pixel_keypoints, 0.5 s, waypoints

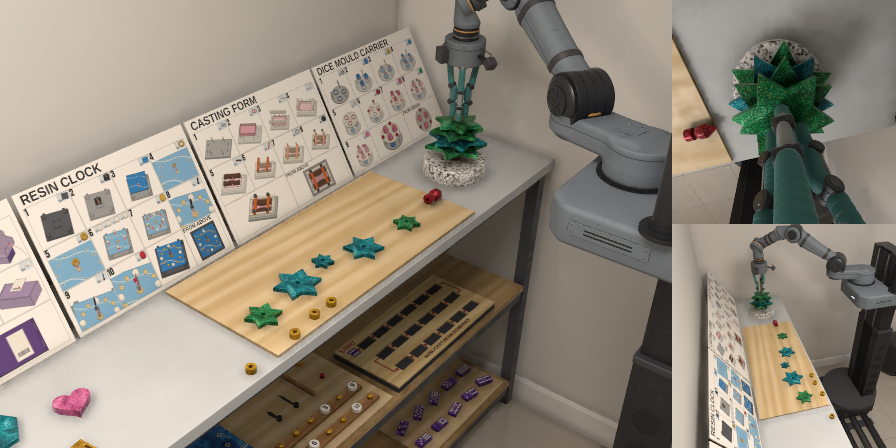R 311 -280 2203, -1 85 52, 17 -51 84, 20. Base. Camera 1075, 1 -85 -52

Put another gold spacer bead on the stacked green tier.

R625268501619344493621326508 B500501500
